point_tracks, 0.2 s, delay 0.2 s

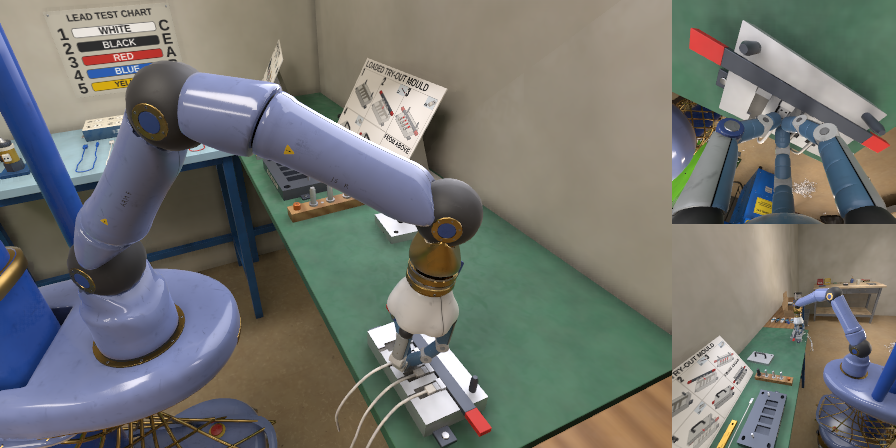R 108 192 586, -6 81 58, 37 55 -75, 2, tips 0 -12 145, 2 4 145, -10 4 145. Base. Camera 532, -4 -83 -55
0: (424.1, 296.5, 0.517)
1: (405.1, 349.0, 0.594)
2: (412.8, 361.2, 0.578)
3: (0.000, -0.012, 0.145)
4: (0.002, 0.004, 0.145)
5: (-0.010, 0.004, 0.145)
base: (0.000, 0.000, 0.000)

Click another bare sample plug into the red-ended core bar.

0: (429.0, 295.2, 0.519)
1: (409.8, 348.3, 0.596)
2: (416.9, 359.2, 0.581)
3: (0.000, -0.001, 0.139)
4: (-0.011, -0.006, 0.134)
5: (0.004, -0.003, 0.136)
